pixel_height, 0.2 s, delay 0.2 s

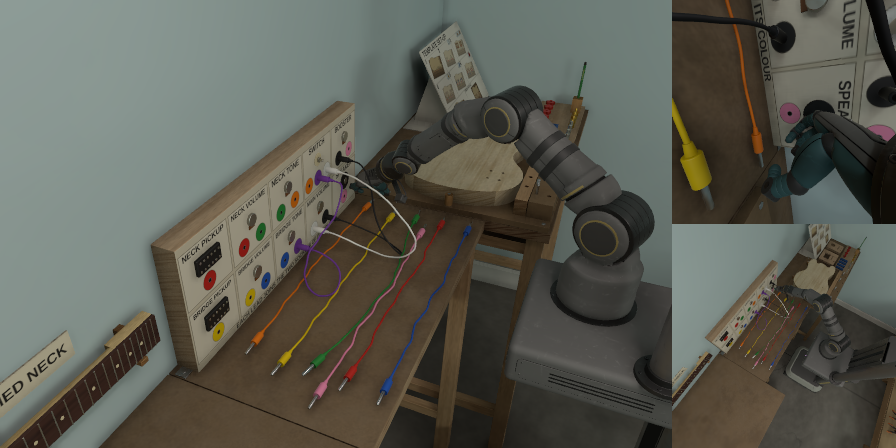R 78 751 1331, 15 82 55, -97 0 26, 23, tips 14 14 91, 14 64 91, 5 37 63. Base. Camera 797, -1 53 84, 100 2 0

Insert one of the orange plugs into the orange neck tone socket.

R367205007500511500491t500505500i501492501m500499499
